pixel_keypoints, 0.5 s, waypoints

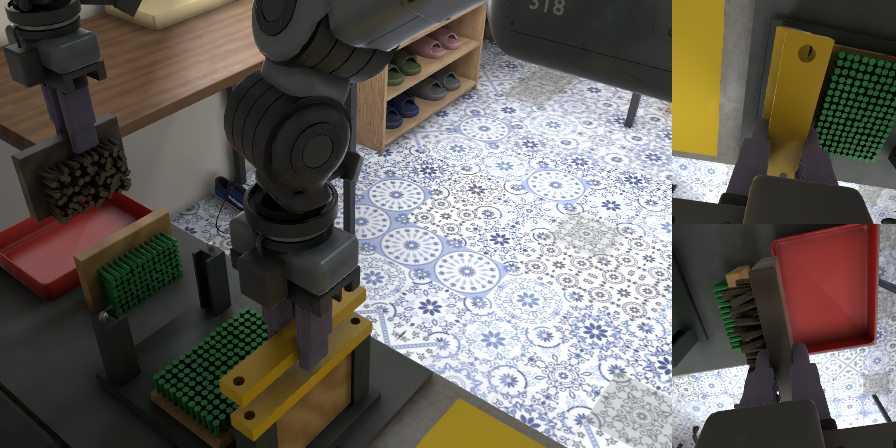R -287 -98 790, 1 80 59, -78 -37 51, 15. L -33 101 614, 0 80 60, -78 -37 51, 25. Base. Camera 1488, -1 -80 -60

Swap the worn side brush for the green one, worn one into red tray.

R197250603228392600218385589 L456508500452664490470681510 B500500500
